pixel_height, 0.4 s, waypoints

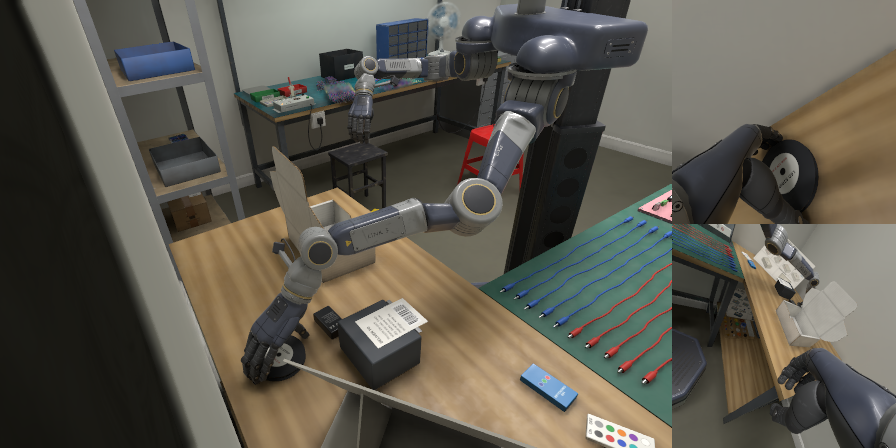R 68 483 1294, -2 100 -8, -23 -8 -97, 29, tips 15 25 124, 21 69 126, 4 68 125, -13 69 121, -28 71 109. L -163 624 520, 0 100 0, 78 0 63, 96, tips 15 20 120, 21 -109 123, 4 -109 124, -13 -109 120, -28 -101 104. Base. Camera 637, -4 54 84, 100 7 0

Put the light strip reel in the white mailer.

R365137154500500500499t501499500i500500500m500500499r500500500l500499500 L276352013500500500488t500485505i500511503m500511502r500514502l500504502 B500500500
